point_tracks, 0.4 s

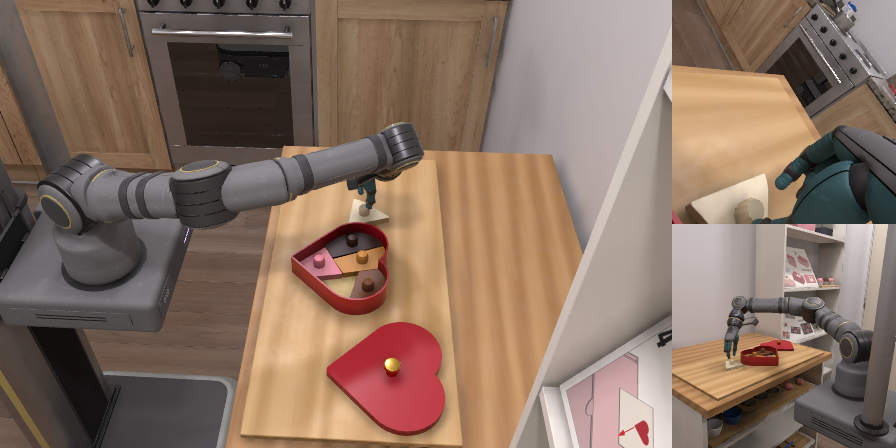R 55 -52 1208, 0 72 69, -33 -65 68, 18, tips 13 18 105, 13 61 105, 5 37 62. Base. Camera 860, 0 -73 -69
0: (365.8, 144.4, 1.125)
1: (367.6, 201.9, 1.195)
2: (360.4, 189.6, 1.221)
3: (0.013, 0.018, 0.105)
4: (0.013, 0.061, 0.105)
5: (0.005, 0.037, 0.062)
base: (0.000, 0.000, 0.000)

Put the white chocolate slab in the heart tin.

0: (365.8, 147.3, 1.130)
1: (369.0, 203.9, 1.201)
2: (358.9, 192.4, 1.225)
4: (0.013, 0.060, 0.105)
5: (0.005, 0.036, 0.062)
